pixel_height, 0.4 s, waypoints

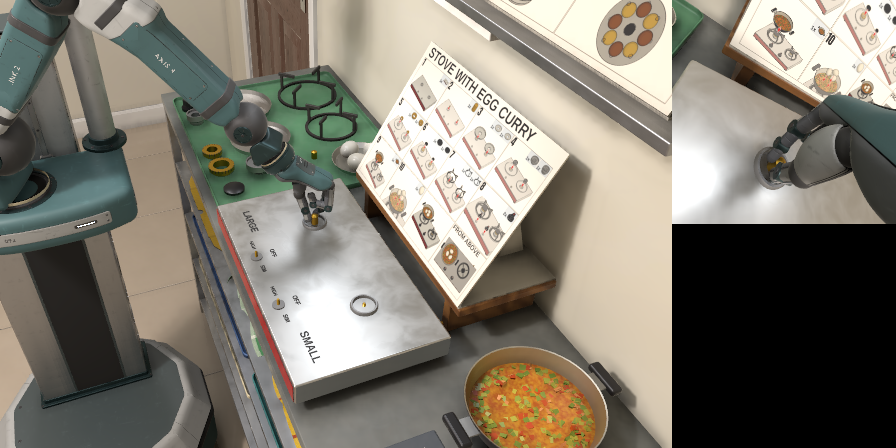R -40 802 1015, 0 100 0, 100 0 -3, 0, tips 9 36 125, 23 50 124, 7 44 69. Base. Camera 887, 0 63 77, 100 0 0

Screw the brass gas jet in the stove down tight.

R314213084500500500500t512516493i497492496m500500500 B500500500
